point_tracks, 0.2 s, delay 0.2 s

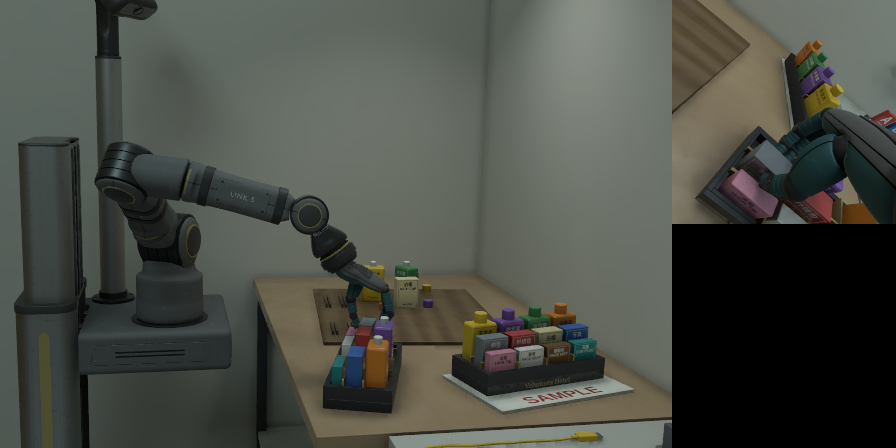R 56 171 1401, -3 97 23, 99 6 -14, 23, tips 13 20 104, 17 56 106, 3 55 105. Base. Camera 470, 2 -99 -16
0: (370.3, 255.0, 1.373)
1: (355.2, 321.2, 1.404)
2: (379.9, 323.2, 1.398)
3: (0.013, 0.020, 0.104)
4: (0.017, 0.056, 0.106)
5: (0.003, 0.055, 0.105)
base: (0.000, 0.000, 0.000)

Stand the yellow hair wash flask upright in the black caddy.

0: (370.4, 255.1, 1.373)
1: (349.6, 320.8, 1.405)
2: (385.7, 323.7, 1.397)
3: (0.013, 0.011, 0.104)
4: (0.017, 0.067, 0.106)
5: (0.003, 0.066, 0.105)
